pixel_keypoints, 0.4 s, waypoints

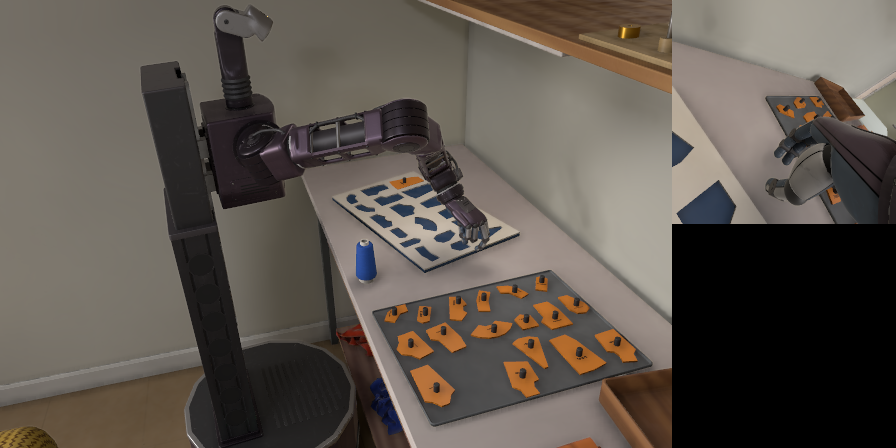R 321 44 1353, 9 87 48, 69 29 -66, 24, tips 12 21 104, 20 58 106, 6 58 106, -9 34 55, -18 33 50. Base. Camera 782, -8 -87 -49

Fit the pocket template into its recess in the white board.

R669504395659571402672584400t500500500i500501500m500500500r500500500l501501500
